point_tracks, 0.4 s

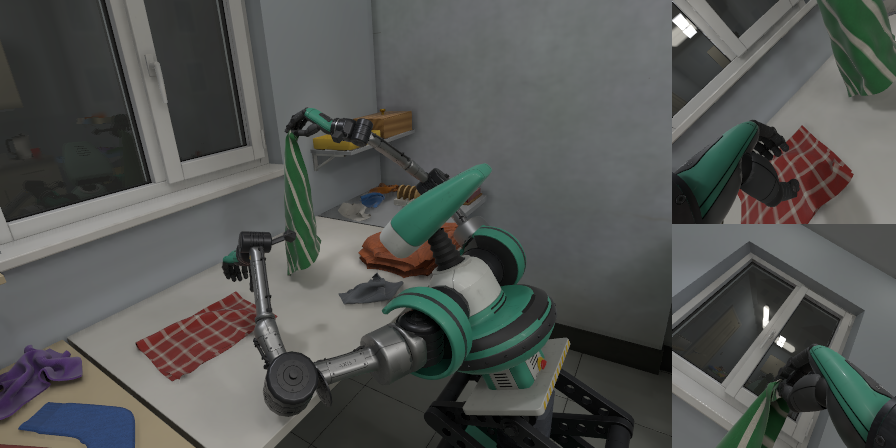R -134 -279 1252, -78 35 51, -48 -87 -14, 0, tips 15 49 121, 23 59 126, 4 50 124, -13 49 121, -28 51 109. L -241 157 1123, -5 85 52, 56 45 -69, 43, tips 15 -18 124, 21 -76 125, 4 -76 125, -13 -77 121, -28 -79 109. Base. Camera 1442, -9 -93 -35
0: (321.2, 112.3, 1.190)
1: (292.8, 134.6, 1.253)
2: (289.6, 128.8, 1.251)
3: (0.015, 0.049, 0.121)
4: (0.023, 0.059, 0.126)
5: (0.004, 0.050, 0.124)
6: (-0.013, 0.049, 0.121)
7: (-0.028, 0.051, 0.109)
10: (243.9, 244.1, 1.061)
11: (251.8, 286.7, 1.101)
12: (242.3, 274.1, 1.145)
13: (0.015, -0.018, 0.124)
14: (0.021, -0.076, 0.125)
15: (0.004, -0.076, 0.125)
16: (-0.013, -0.077, 0.121)
17: (-0.028, -0.079, 0.109)
base: (0.000, 0.000, 0.000)

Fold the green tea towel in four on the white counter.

0: (321.3, 112.3, 1.190)
1: (292.8, 134.6, 1.253)
2: (289.6, 128.7, 1.251)
3: (0.018, 0.068, 0.111)
4: (0.020, 0.039, 0.118)
5: (0.004, 0.046, 0.122)
10: (243.9, 244.1, 1.061)
11: (251.8, 286.7, 1.101)
12: (242.3, 274.0, 1.145)
14: (0.021, -0.075, 0.125)
15: (0.004, -0.075, 0.125)
16: (-0.013, -0.076, 0.121)
